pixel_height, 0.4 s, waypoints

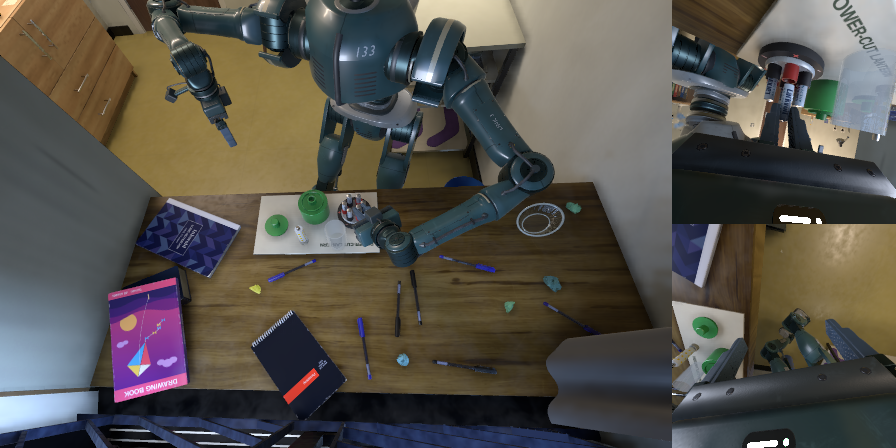R -367 637 627, 0 100 -1, -40 1 92, 110. L 1 745 403, -41 50 76, -88 1 -48, 13. Base. Camera 839, -8 90 44, 100 9 0

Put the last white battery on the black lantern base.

R226127202500500500500 L359209091500500500487 B500500500
